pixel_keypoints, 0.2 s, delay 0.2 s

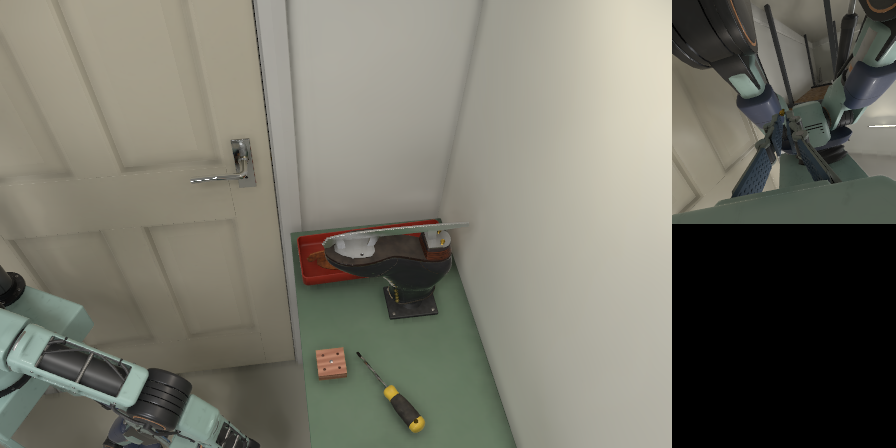R -478 468 1337, -95 -20 25, -32 72 -62, 9. Base. Camera 1891, 0 -65 -76

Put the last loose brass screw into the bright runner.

R347811497306783496301795499 B500500500
